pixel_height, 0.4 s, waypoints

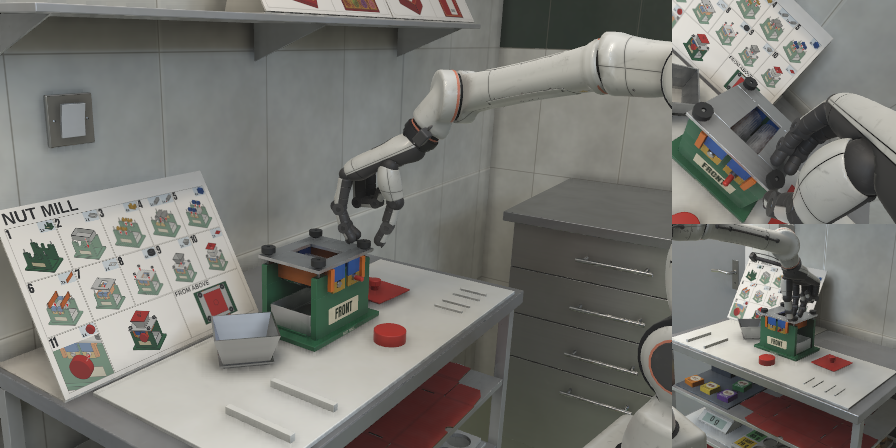R 62 351 1190, -3 100 2, -91 -3 42, 31, tips 21 40 176, 33 93 178, 9 92 178, -14 57 94, -30 56 84. Base. Camera 530, 0 27 96, 100 -2 0

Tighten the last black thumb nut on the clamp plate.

R365234176500444501500t500500500i500500500m500501500r500500500l501500499 B500500500
